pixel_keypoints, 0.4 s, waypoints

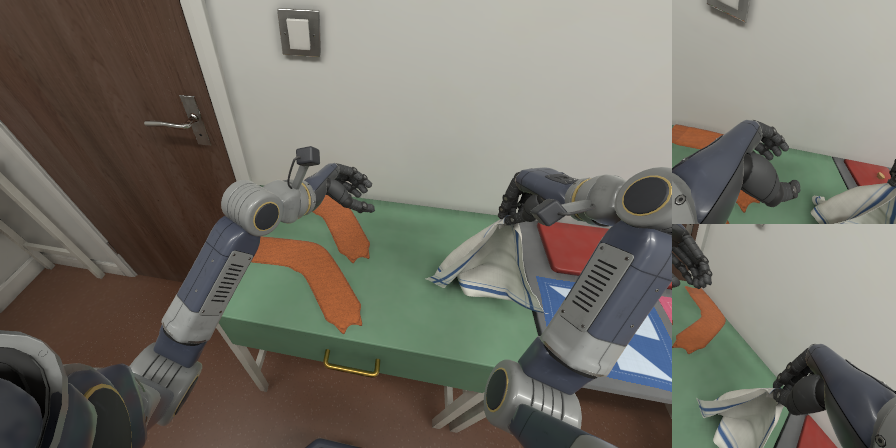R 314 -17 559, -4 48 87, -16 -87 47, 0, tips 15 39 125, 22 50 125, 4 49 125, -12 47 122, -28 49 109. L 58 -55 596, 86 31 42, 5 75 -65, 45, tips 15 -17 124, 21 -77 125, 4 -77 125, -12 -77 122, -27 -79 109. Base. Camera 1456, 0 -67 -75

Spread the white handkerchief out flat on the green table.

R706337397662424424658409424t502519492i498488495m500495498r500500500l501500500 L476424503534471504529441499t500500499i500501500m500500500r500500500l500499500 B500500500
